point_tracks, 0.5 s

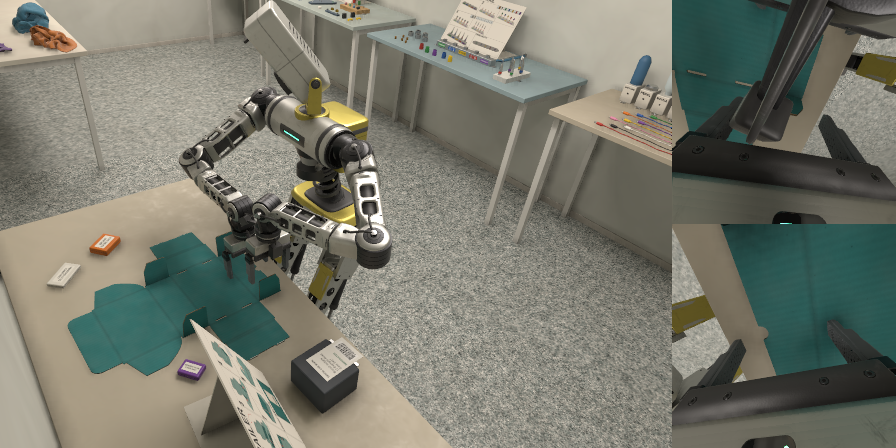R -262 123 1517, -2 79 61, -77 37 -51, 110. L -185 129 1406, -6 81 58, 76 -34 55, 100. Base. Camera 1030, 7 -81 -58
0: (243.4, 233.1, 1.443)
1: (265.3, 255.7, 1.550)
2: (227.6, 273.8, 1.483)
10: (267.1, 235.2, 1.336)
11: (285.5, 261.7, 1.439)
12: (249.2, 278.6, 1.373)
base: (0.000, 0.000, 0.000)

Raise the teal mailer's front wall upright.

0: (243.9, 239.0, 1.455)
1: (265.5, 261.0, 1.562)
2: (228.1, 279.2, 1.496)
10: (264.6, 255.4, 1.355)
11: (282.6, 280.2, 1.458)
12: (246.4, 297.3, 1.393)
